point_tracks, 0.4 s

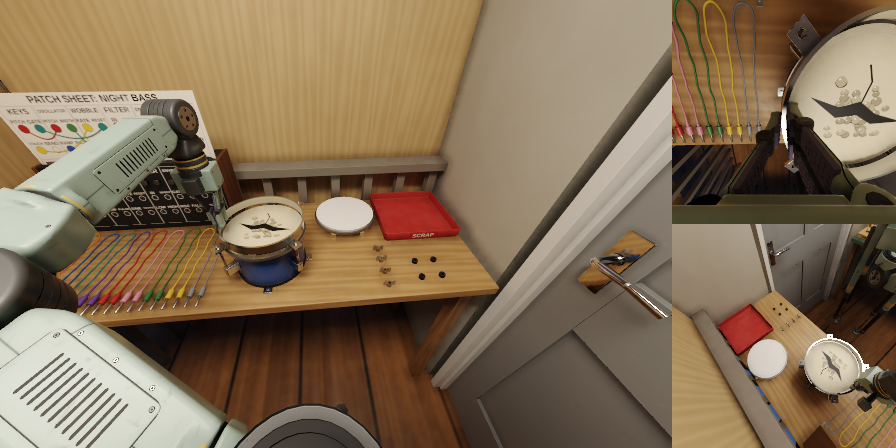R -310 -14 590, 4 77 63, 99 -9 5, 6. Head -16 39. Camera 533, 0 -78 -63
0: (198.0, 176.4, 0.514)
1: (212.2, 218.1, 0.589)
2: (222.5, 217.2, 0.590)
head: (-0.280, 0.680)

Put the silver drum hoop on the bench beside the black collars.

0: (209.7, 159.7, 0.486)
1: (225.7, 205.7, 0.561)
2: (233.8, 204.8, 0.562)
